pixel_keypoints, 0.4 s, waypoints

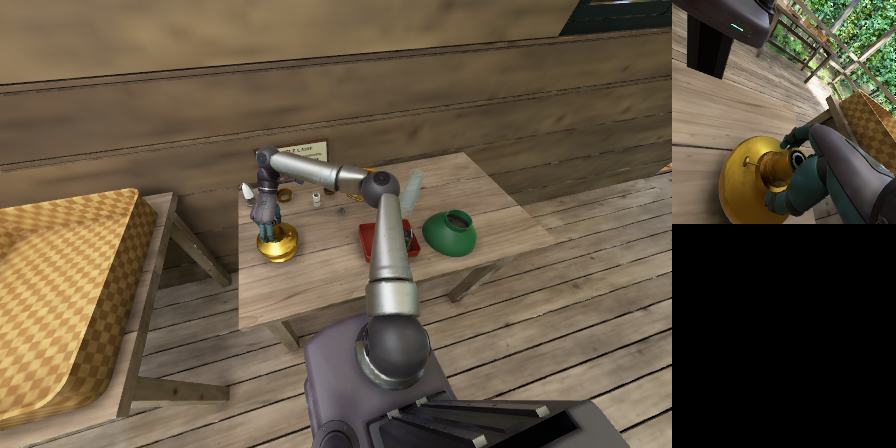R -211 20 772, 0 62 79, -21 77 -61, 66, tips 14 7 124, 24 87 125, 6 88 125, -10 42 58, -22 40 53. Base. Head -17 52. Camera 730, 0 -62 -79

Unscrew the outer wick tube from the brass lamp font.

R429467482448491481426517489t501499500i500501500m500500500r500499508l500500504 B500500500 E500500
